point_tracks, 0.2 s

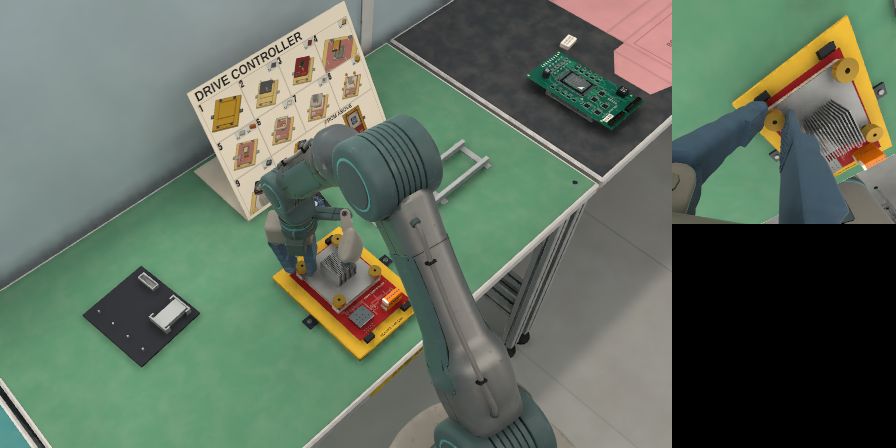R -55 83 1465, 10 60 79, 98 6 -17, 22. Base. Camera 1273, 1 -60 -80
0: (298.7, 228.7, 1.370)
1: (296.4, 264.7, 1.469)
2: (317.5, 266.3, 1.462)
base: (0.000, 0.000, 0.000)

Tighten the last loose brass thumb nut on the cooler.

0: (299.1, 228.7, 1.371)
1: (301.8, 265.6, 1.467)
2: (309.9, 270.3, 1.458)
